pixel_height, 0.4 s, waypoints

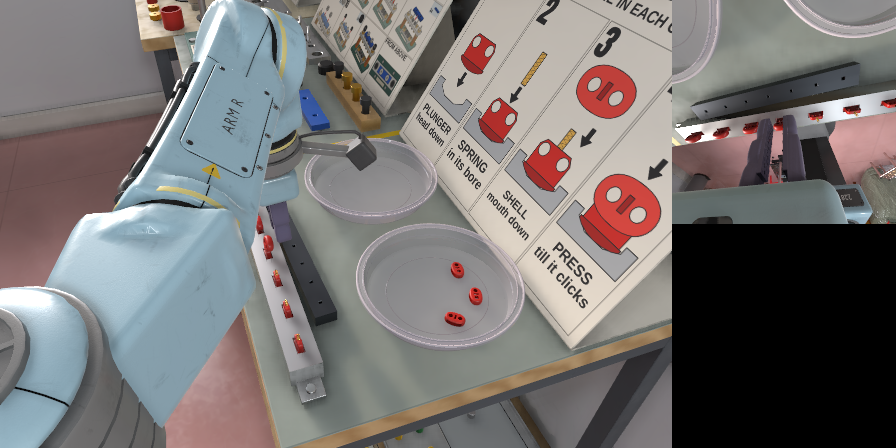R -66 381 430, 6 100 2, 32 0 -95, 13. Base. Camera 445, -1 66 75, 100 2 0

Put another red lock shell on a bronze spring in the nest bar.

R281228061498500506500 B500500500
